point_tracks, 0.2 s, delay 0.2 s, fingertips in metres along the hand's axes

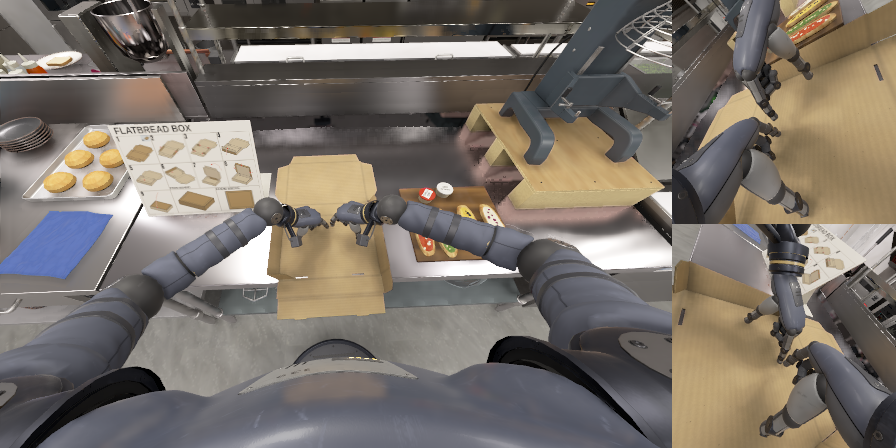R 27 20 740, -7 50 86, -83 -51 23, 62, tips 16 -9 124, 16 92 127, 6 44 74, -10 41 66, -22 39 60. L -78 36 767, -1 54 84, -82 48 -32, 72, tips 15 13 123, 14 -106 124, 6 -44 74, -10 -40 66, -21 -39 60. Base. Head -4 57. Camera 676, 0 -54 -84
0: (347.9, 208.6, 0.637)
1: (354.1, 235.8, 0.731)
2: (333.0, 222.7, 0.750)
3 thumb: (0.016, -0.009, 0.124)
4 index: (0.016, 0.092, 0.127)
5 middle: (0.006, 0.044, 0.074)
6 ring: (-0.010, 0.041, 0.066)
7 little: (-0.022, 0.039, 0.060)
10: (308.6, 212.9, 0.667)
11: (299.7, 240.5, 0.753)
12: (323.2, 227.0, 0.782)
13 thumb: (0.015, 0.013, 0.123)
14 index: (0.014, -0.106, 0.124)
15 middle: (0.006, -0.044, 0.074)
16 ring: (-0.010, -0.040, 0.066)
17 little: (-0.021, -0.039, 0.060)
base: (0.000, 0.000, 0.000)
head: (-0.071, 0.994)

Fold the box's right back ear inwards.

0: (369.7, 184.2, 0.654)
1: (367.2, 212.4, 0.757)
2: (345.1, 196.5, 0.762)
3 thumb: (0.015, -0.012, 0.123)
4 index: (0.015, 0.105, 0.124)
5 middle: (0.006, 0.043, 0.074)
7 little: (-0.021, 0.039, 0.060)
10: (308.6, 215.1, 0.674)
11: (299.7, 242.3, 0.760)
12: (322.9, 228.9, 0.789)
14 index: (0.016, -0.105, 0.124)
15 middle: (0.006, -0.044, 0.075)
16 ring: (-0.010, -0.040, 0.067)
